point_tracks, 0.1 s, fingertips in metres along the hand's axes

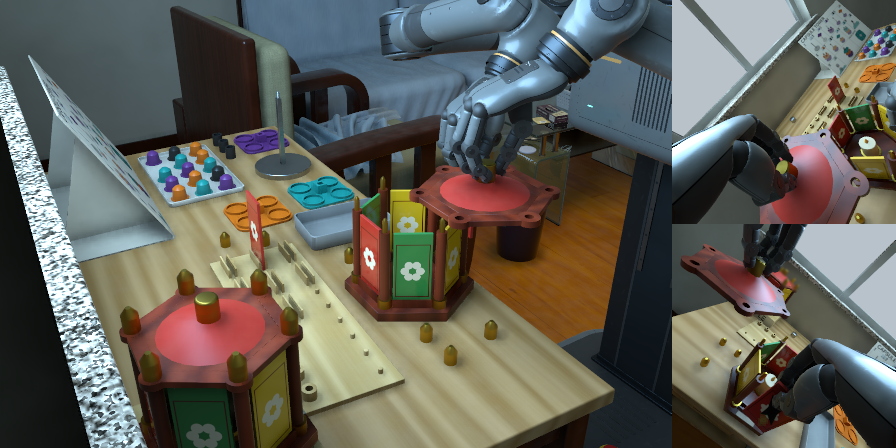R 203 -84 1055, -3 90 44, -86 20 -46, 0, tips 17 38 123, 24 55 124, 6 52 125, -13 49 121. L 185 -74 855, -4 88 46, 100 1 7, 13, tips 16 -32 123, 25 -62 125, 6 -63 125, -13 -56 121. Base. Camera 627, -3 -88 -48
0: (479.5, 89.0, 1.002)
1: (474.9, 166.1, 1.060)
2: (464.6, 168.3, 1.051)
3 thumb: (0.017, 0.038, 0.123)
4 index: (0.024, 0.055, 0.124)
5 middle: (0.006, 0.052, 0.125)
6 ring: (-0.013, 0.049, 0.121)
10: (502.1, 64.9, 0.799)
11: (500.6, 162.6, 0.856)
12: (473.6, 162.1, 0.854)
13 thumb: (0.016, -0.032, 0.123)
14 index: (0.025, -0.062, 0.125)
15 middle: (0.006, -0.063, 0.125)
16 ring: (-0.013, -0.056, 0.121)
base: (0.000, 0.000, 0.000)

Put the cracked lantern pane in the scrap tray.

0: (477.1, 86.8, 1.009)
1: (471.9, 163.7, 1.066)
2: (461.6, 165.7, 1.057)
3 thumb: (0.021, 0.066, 0.111)
4 index: (0.023, 0.039, 0.117)
5 middle: (0.006, 0.043, 0.120)
6 ring: (-0.013, 0.045, 0.119)
10: (502.4, 64.7, 0.799)
11: (495.5, 162.3, 0.855)
12: (479.2, 162.0, 0.854)
13 thumb: (0.022, -0.066, 0.107)
14 index: (0.023, -0.041, 0.116)
15 middle: (0.006, -0.049, 0.119)
16 ring: (-0.013, -0.057, 0.121)
